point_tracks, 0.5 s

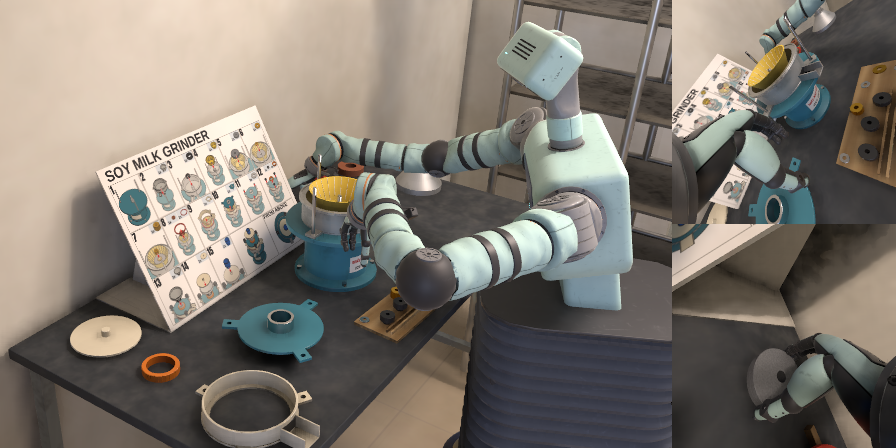R -113 -43 2158, -5 88 46, -100 -2 -6, 76, tips 13 -4 104, 18 85 105, 3 85 105. L 42 59 1603, -2 89 46, 38 43 -82, 55, tips 12 -6 104, 18 -73 106, 3 -73 105. Base. Camera 978, 5 -89 -46
0: (294.7, 166.7, 2.102)
1: (311.3, 207.7, 2.161)
2: (275.8, 206.9, 2.154)
3: (0.013, -0.004, 0.104)
4: (0.018, 0.085, 0.105)
5: (0.003, 0.085, 0.105)
10: (358.1, 198.7, 1.547)
11: (363.6, 261.0, 1.572)
12: (348.6, 243.8, 1.633)
13: (0.012, -0.006, 0.104)
14: (0.018, -0.073, 0.106)
15: (0.003, -0.073, 0.105)
base: (0.000, 0.000, 0.000)

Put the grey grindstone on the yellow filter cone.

0: (294.7, 166.6, 2.102)
1: (307.8, 207.5, 2.160)
2: (279.4, 206.8, 2.155)
3: (0.014, 0.030, 0.103)
4: (0.017, 0.065, 0.108)
5: (0.004, 0.074, 0.105)
10: (358.1, 198.7, 1.547)
11: (363.6, 261.0, 1.572)
12: (348.5, 243.8, 1.633)
